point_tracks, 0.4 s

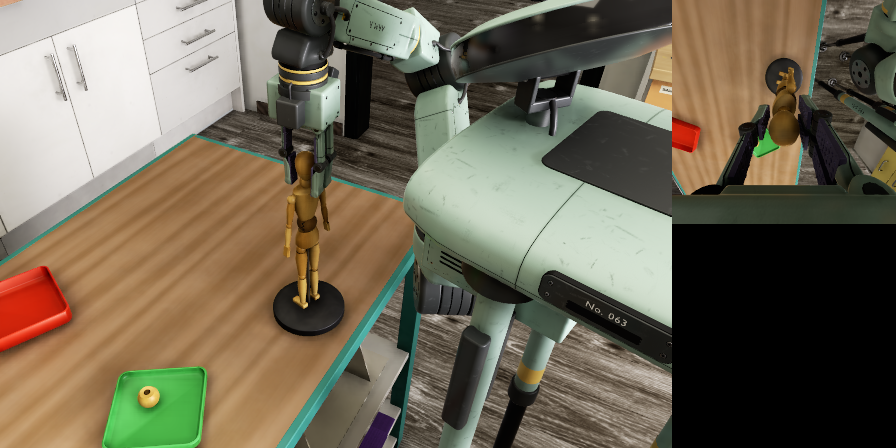R -44 -71 830, -1 78 62, 90 28 -34, 37. Base. Camera 741, 1 -78 -62
0: (303.0, 98.0, 0.756)
1: (287.9, 169.2, 0.840)
2: (322.2, 179.0, 0.821)
base: (0.000, 0.000, 0.000)

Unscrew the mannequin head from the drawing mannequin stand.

0: (302.9, 98.0, 0.756)
1: (293.5, 170.9, 0.837)
2: (316.4, 177.3, 0.824)
